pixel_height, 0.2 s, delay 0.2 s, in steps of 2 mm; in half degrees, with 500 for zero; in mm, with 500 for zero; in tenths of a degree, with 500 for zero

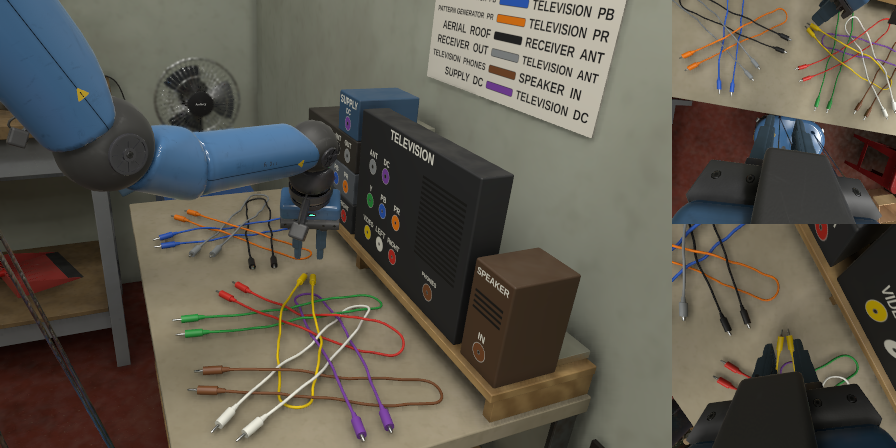R -25 457 859, -1 94 34, 100 0 3, 27. L -308 325 806, 39 91 16, 38 0 -93, 27. Base. Camera 1308, 2 43 90, 100 -5 0

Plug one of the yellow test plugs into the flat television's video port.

R310262415513500500489 L125180492 B500500500
